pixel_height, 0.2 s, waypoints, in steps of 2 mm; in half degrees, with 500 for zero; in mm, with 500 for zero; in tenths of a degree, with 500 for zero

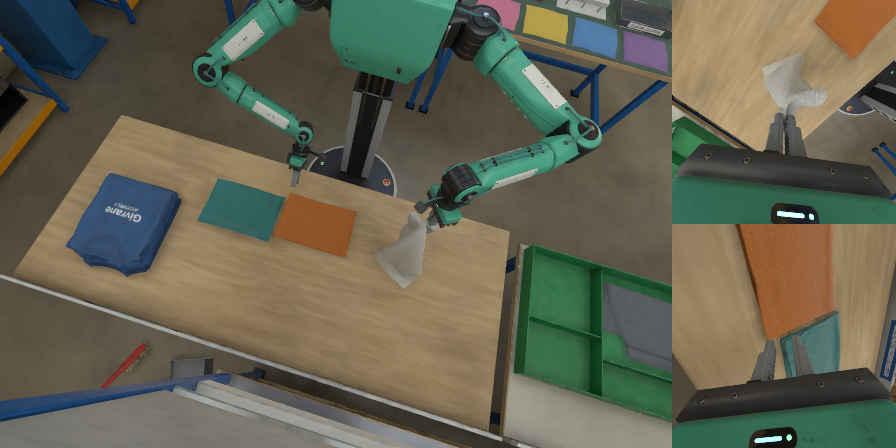R -72 1235 675, -16 81 -56, -22 -58 -78, 23. L 354 915 388, 0 100 -7, -23 6 97, 4. Base. Camera 2123, 7 93 37, 100 -8 0

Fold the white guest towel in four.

R294181444 L433210624502500499496 B500500500
